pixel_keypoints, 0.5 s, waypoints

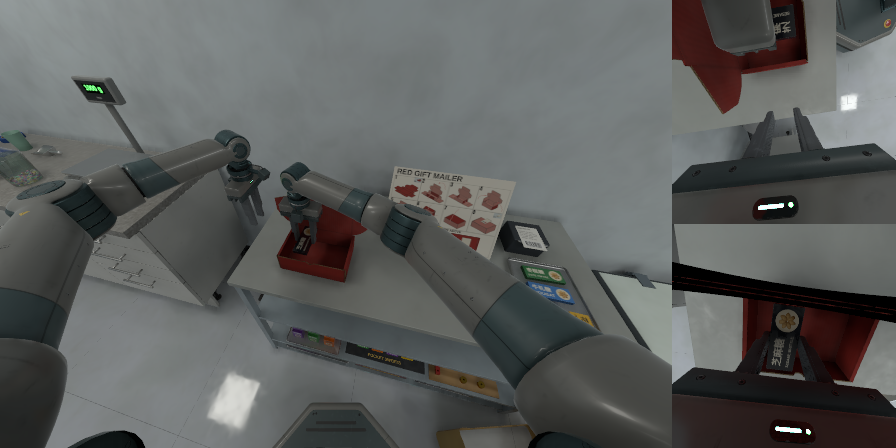R -111 51 817, 0 70 71, 97 18 -18, 52. L -275 -24 778, 0 70 71, -26 69 -68, 36. Base. Head 0 45. Camera 718, 0 -70 -71

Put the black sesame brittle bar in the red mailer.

R468509574464538565478542569 L411446500416496500424480500 B500501500 E501500
